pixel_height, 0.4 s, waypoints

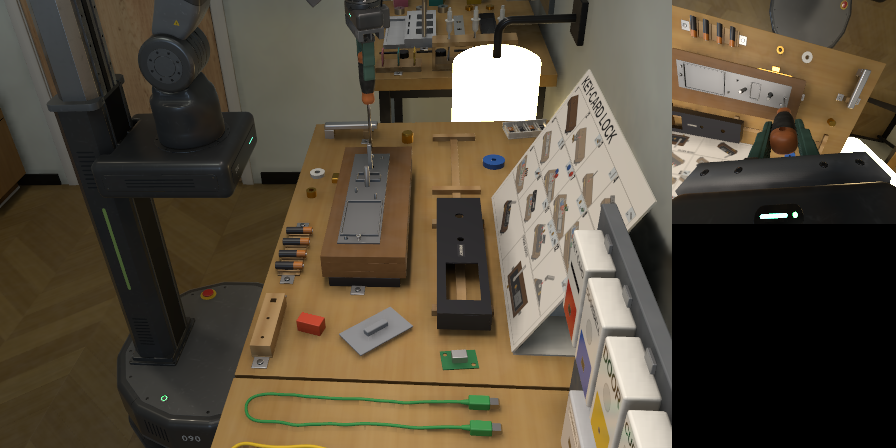R 21 467 1194, 0 100 0, -19 0 98, 31. Camera 721, -4 56 83, 100 8 0

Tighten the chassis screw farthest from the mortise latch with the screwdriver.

R363054294500441500491
